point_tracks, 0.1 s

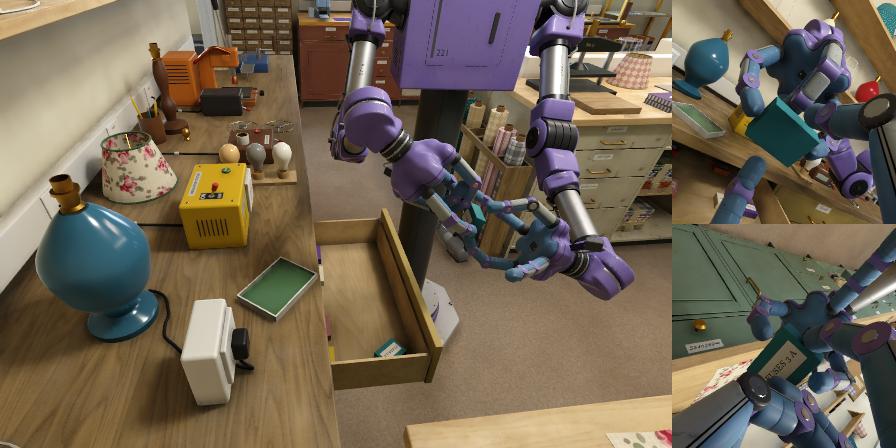R 252 -16 715, 73 64 24, 64 -53 -56, 0, tips 0 34 115, 38 0 180, 0 -7 140, -38 0 180. L 287 2 720, -92 -37 -9, 36 -77 -52, 57, tips 0 38 179, 146 0 158, 0 -39 179, -146 0 158. Camera 736, 3 -80 -60
0: (423.7, 173.1, 0.687)
1: (461.5, 217.6, 0.720)
2: (470.2, 212.0, 0.709)
3: (0.000, 0.034, 0.115)
4: (0.038, 0.000, 0.180)
5: (0.000, -0.007, 0.140)
6: (-0.038, 0.000, 0.180)
10: (536.8, 246.5, 0.731)
11: (494.4, 208.1, 0.700)
12: (471.8, 238.8, 0.740)
13: (0.000, 0.038, 0.179)
14: (0.146, 0.000, 0.158)
15: (0.000, -0.039, 0.179)
16: (-0.146, 0.000, 0.158)

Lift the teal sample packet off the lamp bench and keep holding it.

0: (423.7, 173.1, 0.686)
1: (461.4, 217.6, 0.720)
2: (470.1, 212.0, 0.709)
3: (0.000, 0.033, 0.119)
4: (0.026, 0.000, 0.176)
5: (0.000, -0.012, 0.132)
6: (-0.026, 0.000, 0.176)
10: (530.8, 244.4, 0.730)
11: (486.9, 207.9, 0.700)
12: (467.0, 235.1, 0.736)
13: (0.000, 0.033, 0.179)
14: (0.146, 0.000, 0.157)
15: (0.000, -0.034, 0.179)
16: (-0.146, 0.000, 0.157)
